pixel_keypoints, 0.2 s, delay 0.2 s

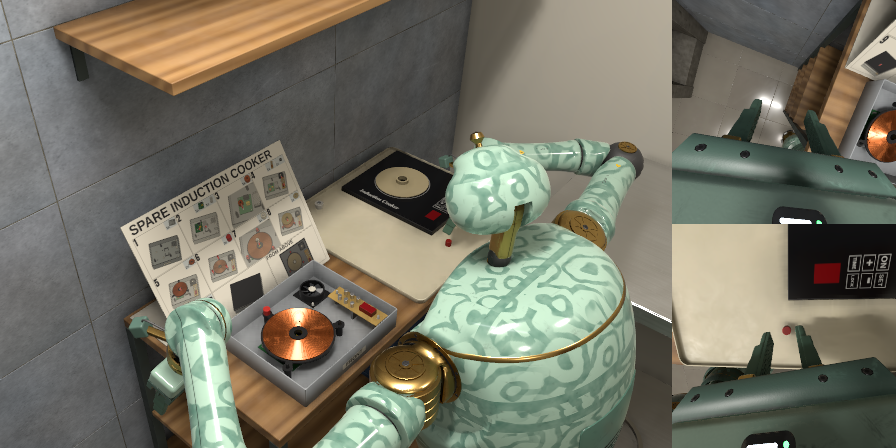R 270 1 1658, -27 68 69, 48 -52 71, 31. L -259 272 1148, -32 60 73, 55 -51 66, 59. Base. Camera 1079, 1 -79 -61

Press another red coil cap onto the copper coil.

R633449503609512503617494503 L352698500 B500500500
